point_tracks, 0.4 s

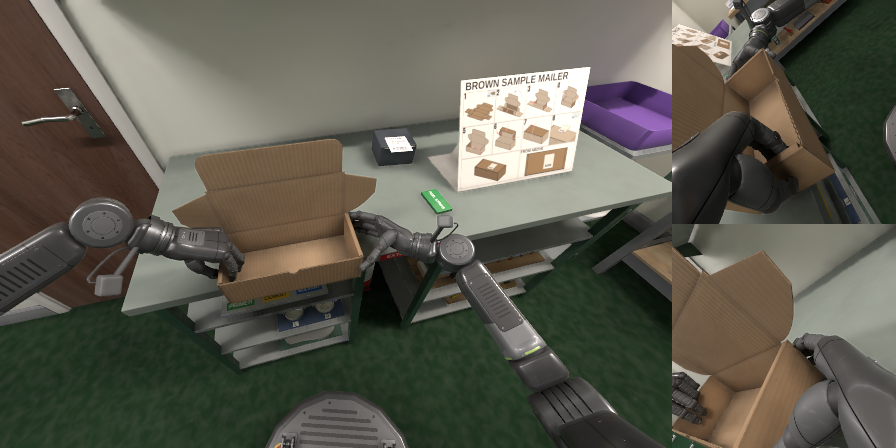R 34 38 583, -95 31 -4, -26 -73 63, 96, tips 15 -26 116, 22 116 117, 5 115 120, -12 115 118, -28 110 98. L -226 106 530, 9 63 77, -97 24 -9, 5, tips 14 -34 124, 23 -54 125, 6 -54 124, -10 -44 55, -22 -42 51. Base. Head 3 45. Camera 1358, 0 -66 -75
0: (399.0, 223.2, 0.588)
1: (358.1, 260.2, 0.546)
2: (342.7, 221.3, 0.620)
3: (0.015, -0.026, 0.116)
4: (0.022, 0.116, 0.117)
5: (0.005, 0.115, 0.120)
6: (-0.012, 0.115, 0.118)
7: (-0.028, 0.110, 0.098)
10: (197.5, 240.2, 0.438)
11: (220.6, 275.2, 0.529)
12: (232.5, 272.1, 0.531)
13: (0.014, -0.034, 0.124)
14: (0.023, -0.054, 0.125)
15: (0.006, -0.054, 0.124)
16: (-0.010, -0.044, 0.055)
17: (-0.022, -0.042, 0.051)
base: (0.000, 0.000, 0.000)
head: (0.055, 0.790)

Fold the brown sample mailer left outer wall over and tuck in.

0: (398.6, 223.3, 0.588)
1: (357.4, 260.0, 0.547)
2: (342.5, 221.3, 0.621)
3: (0.013, -0.012, 0.121)
4: (0.021, 0.101, 0.122)
5: (0.004, 0.104, 0.122)
6: (-0.012, 0.104, 0.122)
10: (200.5, 244.7, 0.449)
11: (223.5, 278.9, 0.539)
12: (232.9, 276.4, 0.541)
13: (0.016, -0.043, 0.122)
14: (0.022, -0.051, 0.124)
15: (0.006, -0.053, 0.123)
16: (-0.010, -0.043, 0.056)
17: (-0.021, -0.042, 0.052)
